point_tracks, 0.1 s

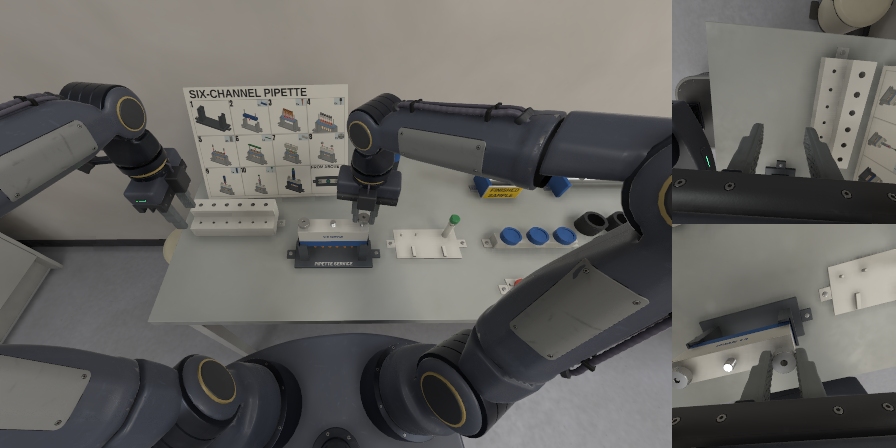R 59 -15 569, 0 57 82, 99 13 -9, 24. L -305 -22 539, 0 57 82, -1 -82 57, 42. Base. Head -6 55. Camera 1408, 0 -57 -82
0: (369.0, 175.2, 0.470)
1: (352.8, 214.5, 0.571)
2: (373.3, 217.1, 0.567)
10: (149.3, 168.1, 0.441)
11: (188.1, 200.0, 0.557)
12: (178.4, 224.8, 0.522)
base: (0.000, 0.000, 0.000)
head: (-0.098, 0.966)

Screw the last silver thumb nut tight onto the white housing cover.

0: (368.4, 177.4, 0.474)
1: (354.0, 216.2, 0.574)
2: (371.2, 218.5, 0.571)
10: (149.3, 168.0, 0.441)
11: (188.2, 199.9, 0.557)
12: (178.4, 224.9, 0.522)
head: (-0.097, 0.966)
